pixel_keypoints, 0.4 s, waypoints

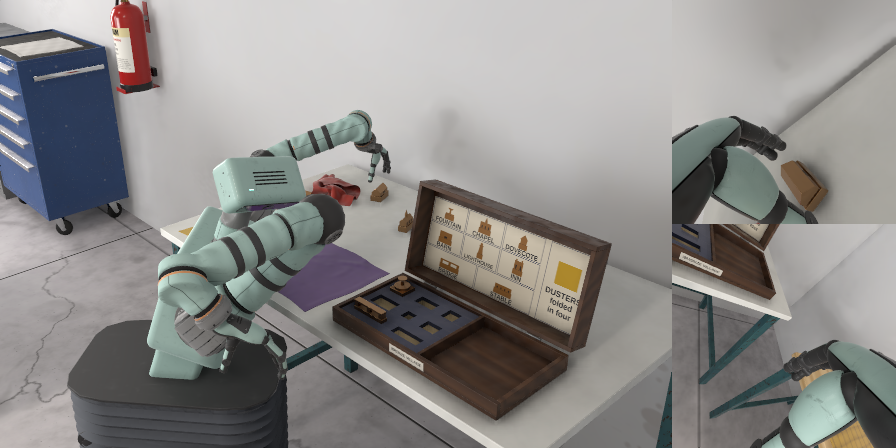R -141 245 1271, 2 90 43, 99 2 -10, 81, tips 13 -10 103, 18 89 104, 3 90 105. L 129 -150 2265, 2 91 42, -59 35 -72, 78, tips 13 6 105, 18 -85 105, 3 -85 105. Base. Camera 953, -3 -90 -43

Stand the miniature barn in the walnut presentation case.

R411624500387712500446716500 L543366527536430524549412530t501500500i500501500m500499500 B500500500
